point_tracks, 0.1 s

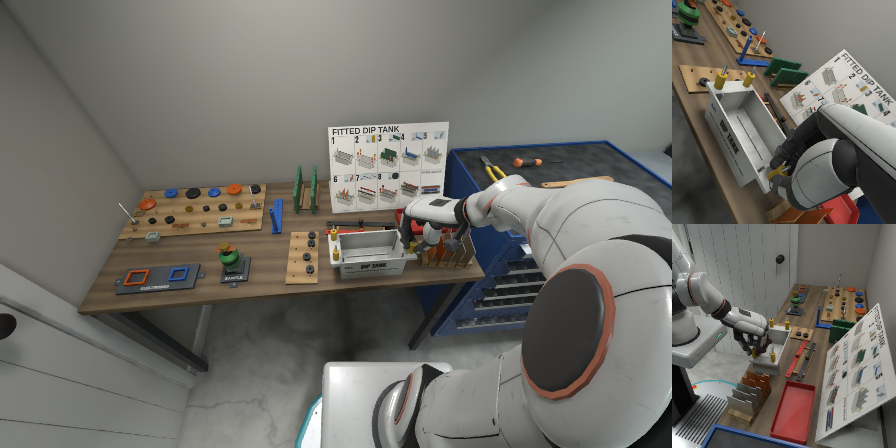R 215 56 729, 0 65 76, -58 -62 53, 5, tips 22 51 176, 34 77 178, 9 78 178, -15 60 79, -31 59 73. Base. Camera 710, 0 -66 -75
0: (423.9, 214.2, 0.638)
1: (415.9, 246.4, 0.723)
2: (409.2, 240.3, 0.736)
3: (0.022, 0.051, 0.176)
4: (0.034, 0.077, 0.178)
5: (0.009, 0.078, 0.178)
6: (-0.015, 0.060, 0.079)
7: (-0.031, 0.059, 0.073)
base: (0.000, 0.000, 0.000)

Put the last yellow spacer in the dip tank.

0: (423.3, 215.7, 0.641)
1: (414.8, 246.8, 0.727)
2: (409.6, 242.0, 0.738)
3: (0.022, 0.068, 0.171)
4: (0.031, 0.068, 0.174)
5: (0.008, 0.069, 0.174)
6: (-0.015, 0.061, 0.079)
7: (-0.030, 0.059, 0.073)
